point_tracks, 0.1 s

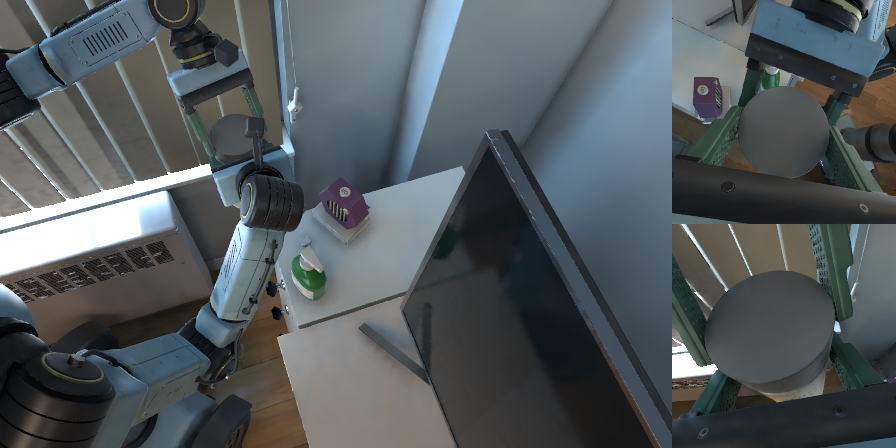R -158 -114 885, -35 -42 84, 91 -36 20, 77. L -158 -138 842, 30 83 48, -85 46 -26, 79. Camera 1029, 4 -43 -90
0: (255.8, 179.9, 0.785)
1: (211.4, 164.0, 0.875)
2: (266.8, 144.8, 0.895)
10: (202.8, 61.4, 0.785)
11: (205.9, 148.7, 0.830)
12: (262.4, 122.5, 0.855)

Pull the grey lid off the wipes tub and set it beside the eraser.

0: (255.8, 179.8, 0.784)
1: (214.2, 162.8, 0.876)
2: (264.1, 145.6, 0.893)
10: (202.9, 61.7, 0.785)
11: (217.7, 143.5, 0.835)
12: (251.3, 128.0, 0.850)
